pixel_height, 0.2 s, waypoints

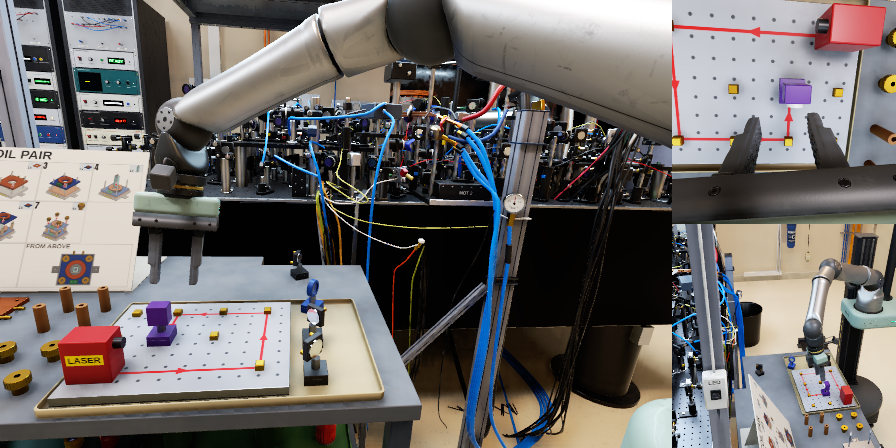R -233 224 475, -6 98 -20, -96 -11 -24, 42. Camera 334, 1 27 96, 100 -4 0

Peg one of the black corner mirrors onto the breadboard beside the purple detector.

R192264117509489511500
